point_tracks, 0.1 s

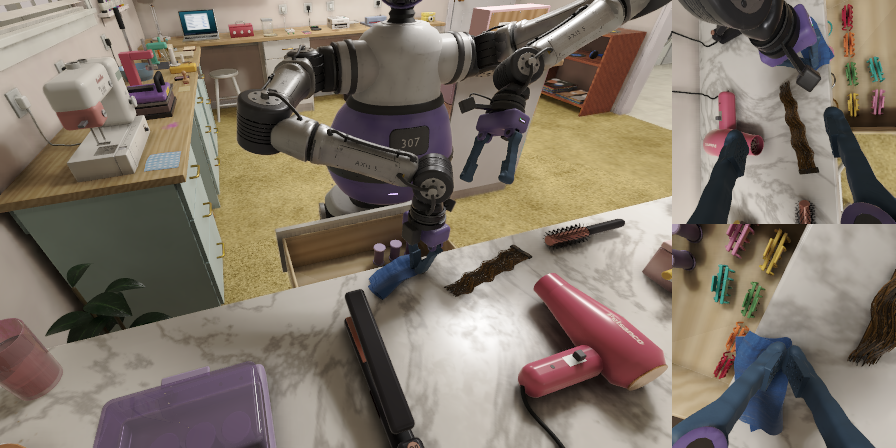R 176 86 710, 4 79 61, 50 52 -70, 0. L 294 -96 659, -28 96 3, -41 -15 90, 80. Camera 694, -3 -79 -61
0: (425.4, 218.6, 0.637)
1: (415.1, 261.0, 0.717)
2: (421.4, 266.7, 0.703)
10: (503.0, 114.9, 0.656)
11: (465.5, 173.6, 0.704)
12: (507.0, 174.5, 0.614)

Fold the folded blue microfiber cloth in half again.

0: (425.3, 219.0, 0.637)
1: (415.0, 261.3, 0.718)
2: (421.4, 267.0, 0.704)
